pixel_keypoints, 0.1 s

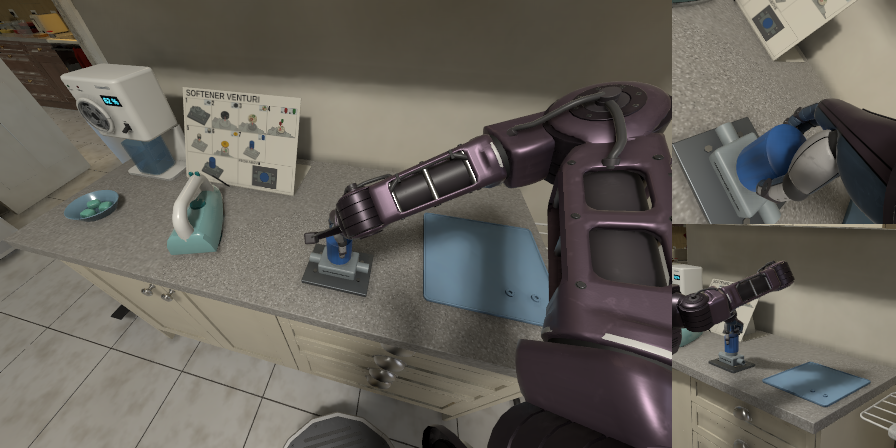R 7 40 540, 0 70 72, -20 -70 68, 51, tips 13 7 104, 20 71 105, 5 71 105, -9 36 46, -19 35 42. Base. Camera 528, 0 -69 -72

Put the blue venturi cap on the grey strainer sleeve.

R503466504498541514505513493t502519498i499490499m499491499r500500500l500500500 B500500500
